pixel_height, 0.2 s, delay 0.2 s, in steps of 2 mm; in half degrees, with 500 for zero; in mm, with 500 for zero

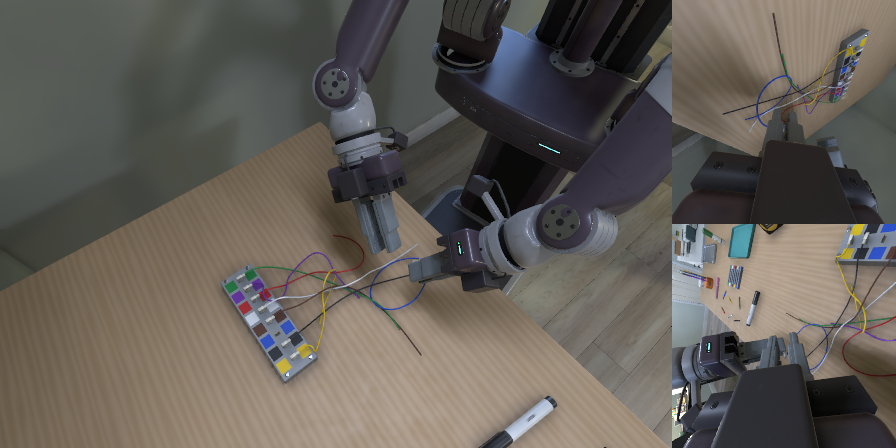R 63 486 283, 28 65 -71, -78 59 24, 16. L 121 539 262, -60 78 14, -80 -59 -15, 9. Camera 1423, -1 84 55, 100 1 0

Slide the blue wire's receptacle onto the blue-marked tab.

R383242468500499500500 L409268449571436504499
